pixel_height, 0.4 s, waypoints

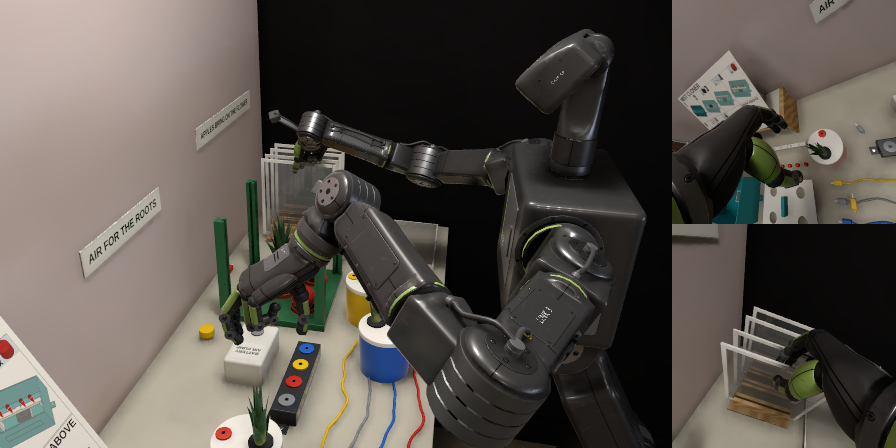R -93 600 1561, -30 92 24, 26 -16 95, 15, tips 16 33 123, 24 63 125, 6 63 124, -10 40 66, -22 39 60. L -82 507 687, 1 100 -1, 99 -1 15, 73, tips 15 -3 124, 24 -91 125, 6 -91 125, -10 -40 66, -22 -40 59. Base. Camera 835, 1 44 90, 100 -2 0

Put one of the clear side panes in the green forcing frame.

R297165235500500500496t500501500i500495500m500497500r500500501l500500500 L269328329500500500501t500500500i500501500m500501500r500500499l500500500 B500500500
